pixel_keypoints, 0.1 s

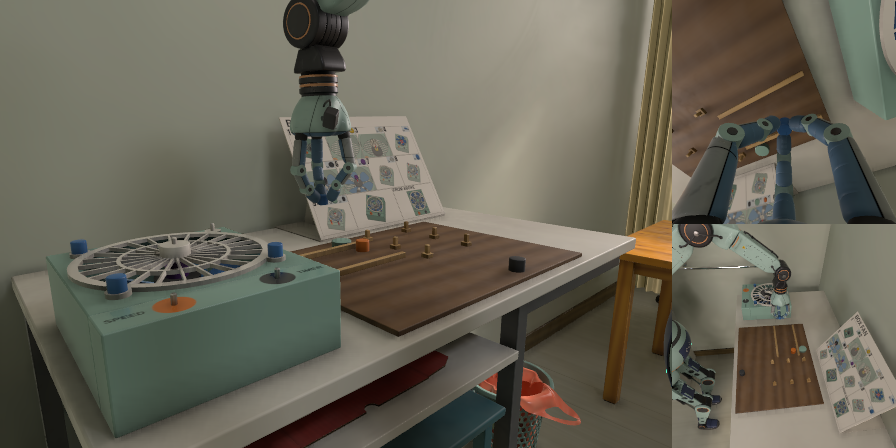R -21 -51 738, 3 98 22, -95 -4 32, 14, tips 0 -14 147, 13 8 146, -14 8 147. Base. Camera 255, -2 -98 -22

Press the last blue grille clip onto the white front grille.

R445328467455447469443447464t500505498i495497498m506497498 B500500500
